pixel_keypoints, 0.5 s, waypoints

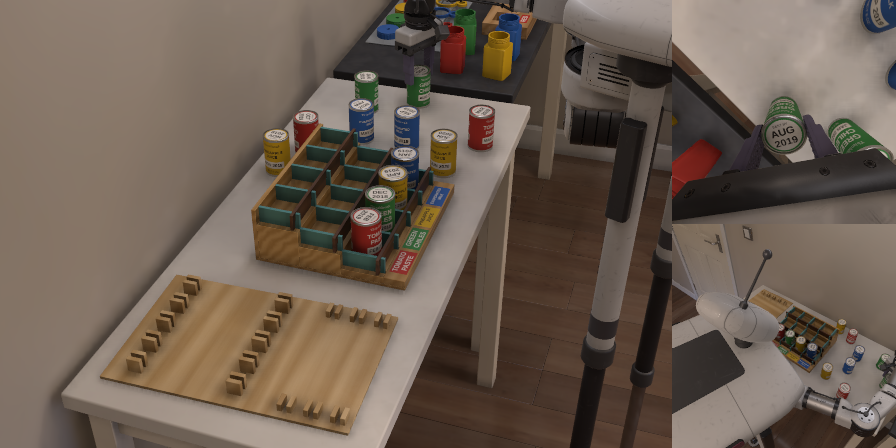R 187 -338 2189, 3 82 57, -72 42 -56, 53. Base. Camera 1056, -3 -82 -57

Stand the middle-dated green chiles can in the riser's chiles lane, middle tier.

R581170481590240481570253483 B500500500
